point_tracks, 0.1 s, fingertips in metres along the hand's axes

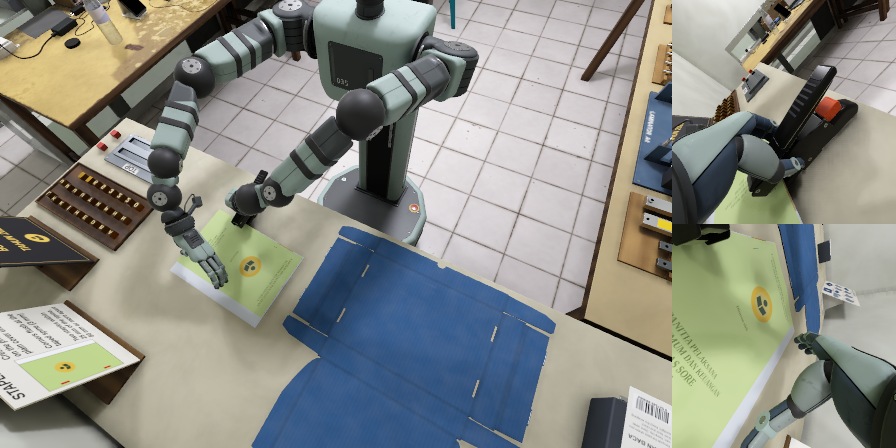R -329 113 832, -20 77 60, 83 46 -31, 81, tips 13 -31 89, 18 110 90, 3 111 91, -10 111 88. L -237 -45 920, 11 37 92, 84 47 -28, 19, tips 13 -23 104, 19 -55 105, 3 -54 105, -10 -53 102. Base. Camera 1606, -6 -48 -87
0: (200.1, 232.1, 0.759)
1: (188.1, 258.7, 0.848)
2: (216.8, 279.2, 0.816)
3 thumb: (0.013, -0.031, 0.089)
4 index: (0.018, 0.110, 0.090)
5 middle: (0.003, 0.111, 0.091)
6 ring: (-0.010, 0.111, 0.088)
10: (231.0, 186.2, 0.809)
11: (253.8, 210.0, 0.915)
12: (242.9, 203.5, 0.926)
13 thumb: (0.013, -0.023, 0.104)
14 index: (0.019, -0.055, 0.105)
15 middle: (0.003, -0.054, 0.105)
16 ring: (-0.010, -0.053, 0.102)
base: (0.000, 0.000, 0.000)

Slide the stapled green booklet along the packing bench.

0: (209.5, 247.1, 0.772)
1: (196.8, 271.8, 0.860)
2: (225.1, 292.7, 0.828)
3 thumb: (0.013, -0.032, 0.089)
4 index: (0.018, 0.111, 0.089)
10: (231.1, 186.2, 0.809)
11: (251.7, 208.7, 0.917)
12: (245.0, 204.7, 0.924)
13 thumb: (0.015, -0.052, 0.092)
14 index: (0.017, -0.039, 0.099)
15 middle: (0.004, -0.046, 0.102)
16 ring: (-0.010, -0.047, 0.100)
